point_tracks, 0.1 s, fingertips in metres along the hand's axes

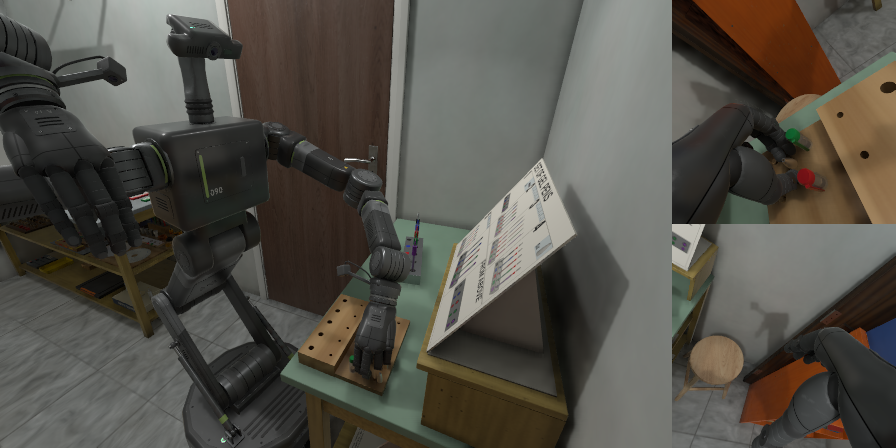R -274 2 374, 2 91 42, 80 24 -56, 96, tips 15 -12 123, 21 106 124, 4 106 125, -13 107 122, -28 104 102. L 67 304 677, 1 92 39, 37 -37 85, 16, tips 15 -32 124, 23 -62 125, 7 -62 125, -10 -40 66, -22 -39 60. Base. Camera 589, -2 -91 -42
0: (67.6, 120.1, 0.324)
1: (88.7, 213.9, 0.407)
2: (126.6, 237.8, 0.342)
3 thumb: (0.015, -0.012, 0.123)
4 index: (0.021, 0.106, 0.124)
5 middle: (0.004, 0.106, 0.125)
6 ring: (-0.013, 0.107, 0.122)
7 little: (-0.028, 0.104, 0.102)
10: (367.4, 319.2, 0.630)
11: (368.3, 357.4, 0.692)
12: (363.5, 369.7, 0.662)
13 thumb: (0.015, -0.032, 0.124)
14 index: (0.023, -0.062, 0.125)
15 middle: (0.007, -0.062, 0.125)
16 ring: (-0.010, -0.040, 0.066)
17 little: (-0.022, -0.039, 0.060)
base: (0.000, 0.000, 0.000)

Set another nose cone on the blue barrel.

0: (67.6, 120.0, 0.324)
1: (88.8, 213.9, 0.407)
2: (126.5, 237.6, 0.342)
10: (367.2, 319.7, 0.631)
11: (367.3, 359.3, 0.690)
12: (363.8, 368.4, 0.667)
13 thumb: (0.015, -0.037, 0.124)
14 index: (0.023, -0.058, 0.125)
15 middle: (0.007, -0.057, 0.125)
16 ring: (-0.010, -0.041, 0.066)
